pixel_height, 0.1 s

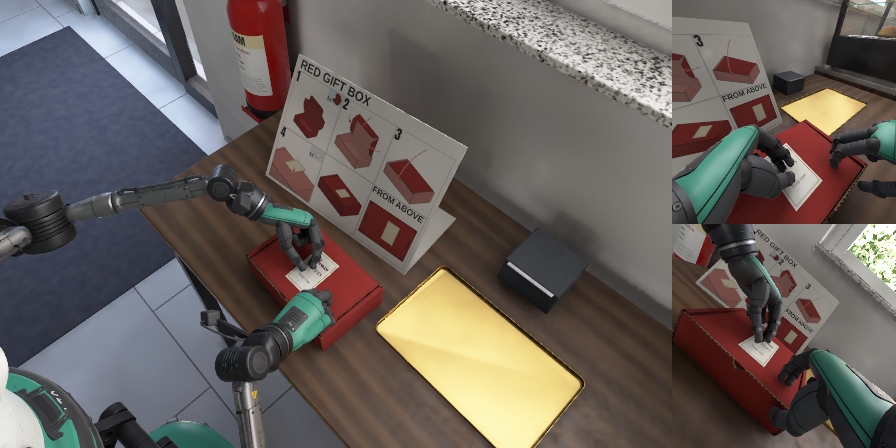R -71 857 387, 20 95 25, 57 -32 75, 38, tips 15 21 124, 23 74 125, 6 73 125, -10 40 66, -22 39 59. L -83 841 498, 22 78 -58, -94 0 -35, 4, tips 15 -37 125, 23 -56 125, 6 -57 125, -10 -40 66, -21 -39 60. Base. Camera 925, -3 82 57, 100 3 0

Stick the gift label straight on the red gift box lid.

R311319063499500501501t500500500i500500501m501501502r500500500l501499500 L307269080500500501499t500500500i500500500m500501500r500500500l500500500 B500500500
